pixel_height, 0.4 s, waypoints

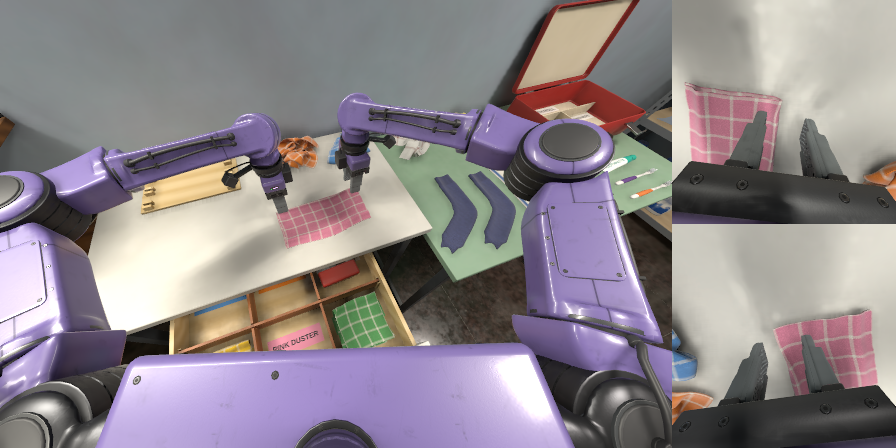R 46 489 446, 1 100 0, 34 0 -94, 40. L -152 488 374, 0 100 -1, -33 1 94, 40. Base. Camera 648, 0 85 53, 100 0 0

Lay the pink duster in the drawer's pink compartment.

R351180163500501500500 L279200164500501500500 B500500500
